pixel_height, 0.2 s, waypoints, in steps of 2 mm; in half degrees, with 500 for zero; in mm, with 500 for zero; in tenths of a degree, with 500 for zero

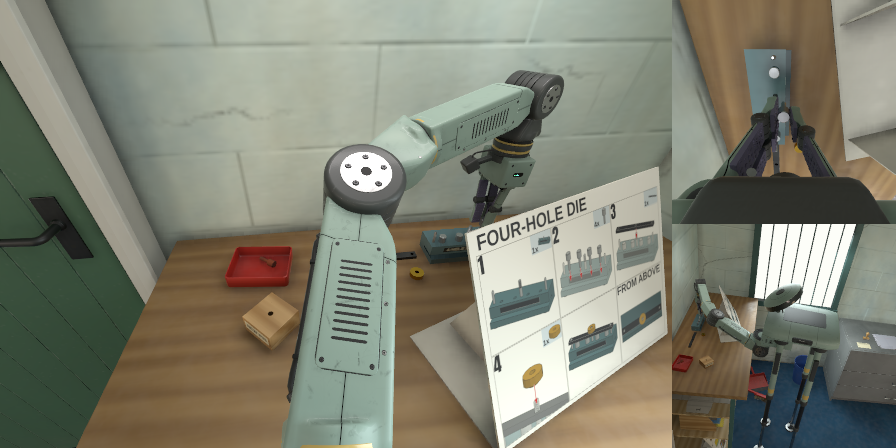R 320 357 514, -1 100 -1, 13 -1 -99, 14. Base. Camera 1352, 0 59 81, 100 0 0

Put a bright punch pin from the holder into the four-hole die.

R481217492502500500486 B501500500
